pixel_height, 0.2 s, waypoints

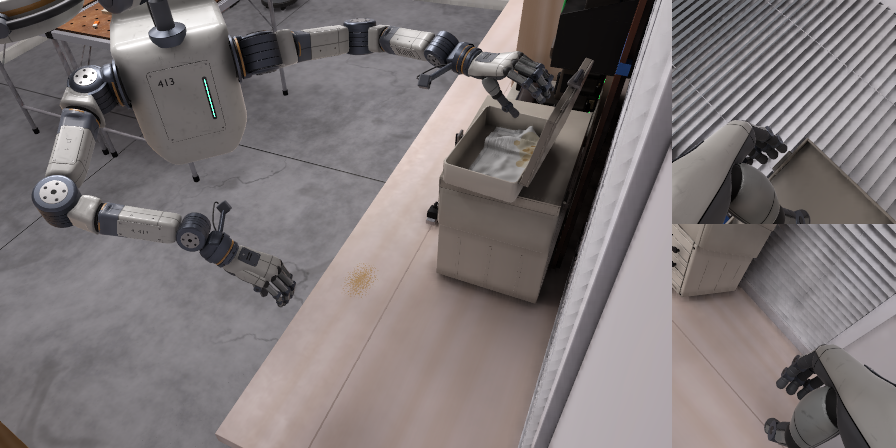R -210 909 754, 13 99 -4, 97 -14 -18, 36, tips 15 21 125, 21 72 125, 4 72 125, -13 73 122, -28 75 109. L 326 622 961, 62 64 -45, -37 75 56, 71, tips 15 -5 124, 21 -91 125, 4 -91 125, -13 -92 122, -28 -93 108. Camera 1207, -6 69 72, 100 9 0

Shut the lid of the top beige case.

R274290298500499499499t500500500i500500500m500500500r500500500l500500500 L530104594477478503501t500501500i500501500m500502500r500502500l500500500
